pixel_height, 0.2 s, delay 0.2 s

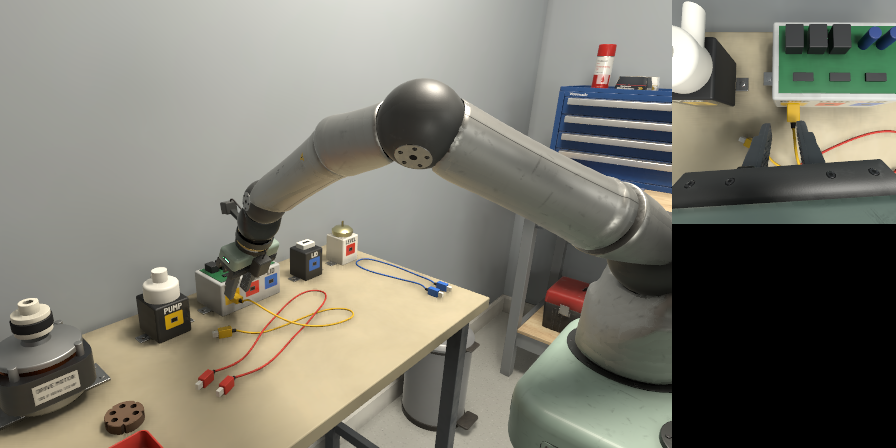R -188 429 839, -32 90 29, 62 -4 79, 30. Camera 507, 1 33 95, 100 -2 0

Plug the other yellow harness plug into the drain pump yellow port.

R233295076525446494492
